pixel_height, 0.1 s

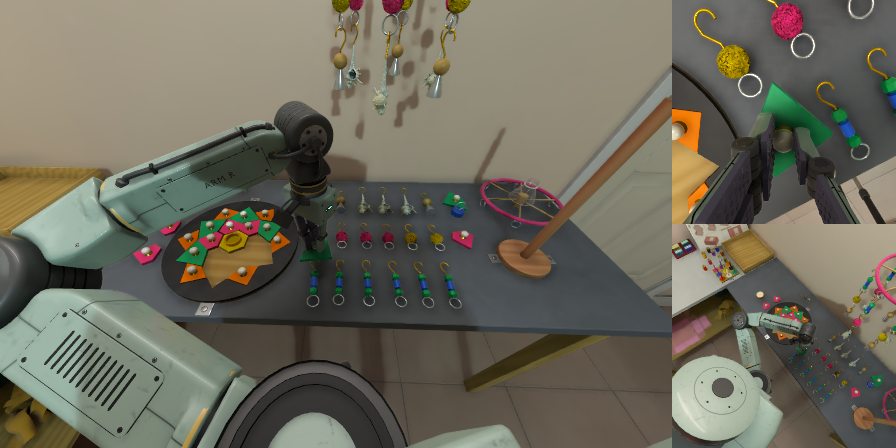R -45 379 326, 1 100 0, 81 -1 -59, 16. Base. Head -13 45. Camera 462, 0 70 71, 100 0 0

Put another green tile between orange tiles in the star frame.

R291239084500498501485 B500500500
